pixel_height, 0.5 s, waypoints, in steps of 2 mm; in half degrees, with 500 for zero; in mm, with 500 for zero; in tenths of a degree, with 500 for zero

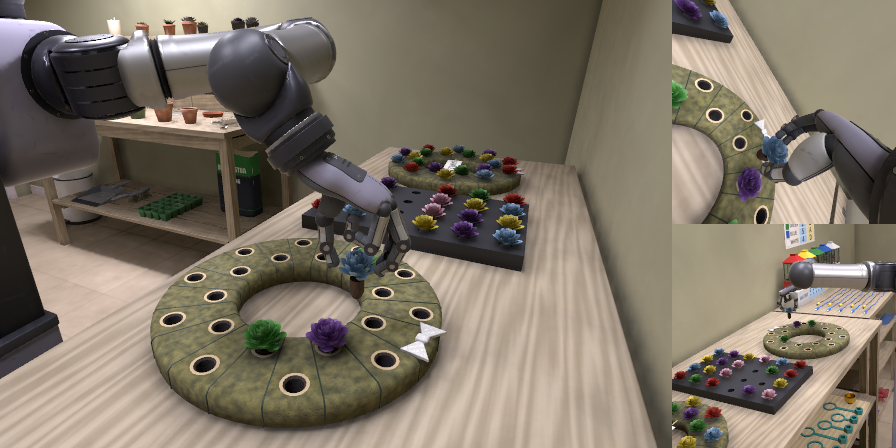R 25 192 361, 0 100 0, 98 0 -19, 36, tips 13 13 104, 20 62 105, 5 61 105, -8 36 48. Base. Camera 1177, 0 39 92, 100 -1 0

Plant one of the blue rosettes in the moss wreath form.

R290312486499518500485t500506499i500497500m500496499r500500500 B500500500
